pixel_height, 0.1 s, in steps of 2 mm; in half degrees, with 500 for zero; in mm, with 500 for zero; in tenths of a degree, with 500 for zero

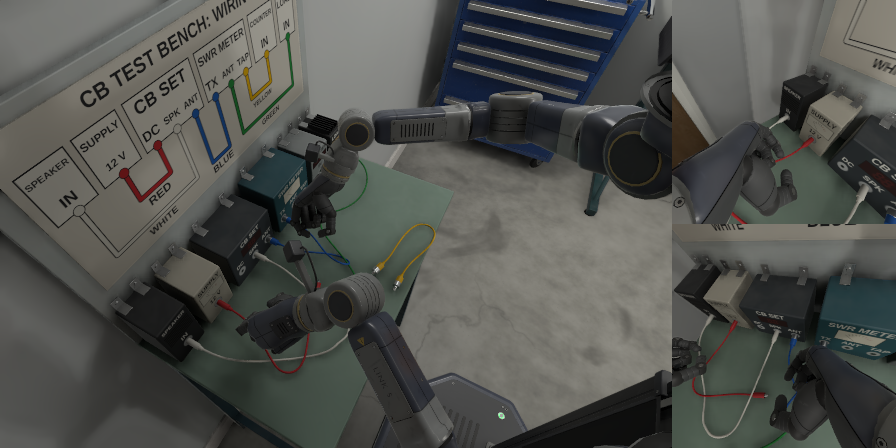R -46 652 450, 10 70 -71, -81 47 35, 12, tips 18 28 106, 17 66 108, 7 44 74, -10 40 66, -21 39 60. L -138 659 298, -31 76 57, 79 -13 60, 9, tips 17 -30 107, 18 -64 108, 6 -43 74, -10 -41 65, -21 -39 59. Base. Camera 1602, 0 80 60, 100 1 0

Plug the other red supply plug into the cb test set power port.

R314238475500500500501t500500500m500499500r500500500l500500500 L271308470507515507499t500500500i500500500m500500500r500500500l500500500 B500500500
